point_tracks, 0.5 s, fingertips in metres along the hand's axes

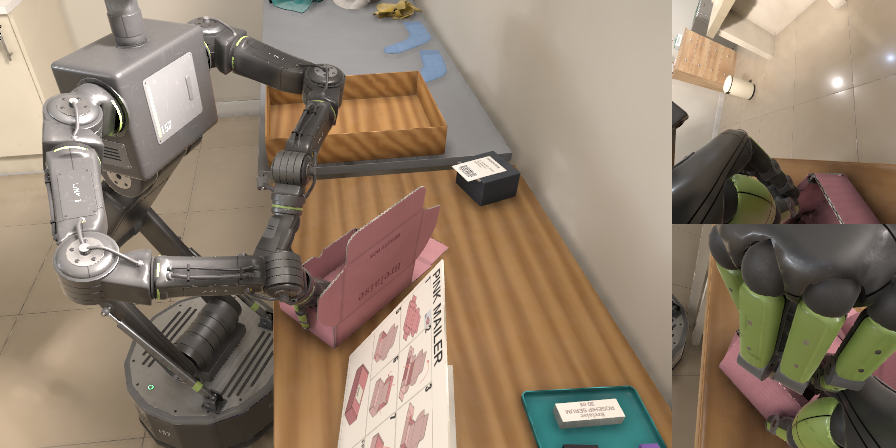R -52 192 1092, -2 84 55, 50 -46 73, 3, tips 19 42 125, 21 62 125, 4 58 124, -13 55 121, -28 58 109. L -95 114 1092, 36 84 42, 69 -54 49, 0, tips 14 -38 125, 21 -48 125, 4 -50 125, -12 -51 122, -27 -53 109. Base. Camera 1639, -3 -78 -62
0: (308.4, 272.6, 1.027)
1: (305.6, 324.2, 1.084)
2: (311.8, 317.3, 1.101)
3 thumb: (0.019, 0.042, 0.125)
4 index: (0.021, 0.062, 0.125)
5 middle: (0.004, 0.058, 0.124)
6 ring: (-0.013, 0.055, 0.121)
7 little: (-0.028, 0.058, 0.109)
10: (261.6, 230.1, 1.041)
11: (290.4, 277.8, 1.097)
12: (283.0, 283.8, 1.087)
13 thumb: (0.014, -0.038, 0.125)
14 index: (0.021, -0.048, 0.125)
15 middle: (0.004, -0.050, 0.125)
16 ring: (-0.012, -0.051, 0.122)
17 little: (-0.027, -0.053, 0.109)
base: (0.000, 0.000, 0.000)

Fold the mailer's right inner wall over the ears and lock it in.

0: (307.6, 275.9, 1.030)
1: (304.7, 326.9, 1.088)
2: (310.1, 320.9, 1.103)
3 thumb: (0.014, 0.058, 0.119)
4 index: (0.021, 0.052, 0.122)
5 middle: (0.004, 0.054, 0.123)
6 ring: (-0.013, 0.055, 0.120)
10: (266.3, 234.7, 1.055)
11: (294.7, 281.3, 1.111)
12: (287.4, 287.3, 1.101)
13 thumb: (0.015, -0.044, 0.123)
14 index: (0.021, -0.048, 0.124)
15 middle: (0.004, -0.049, 0.125)
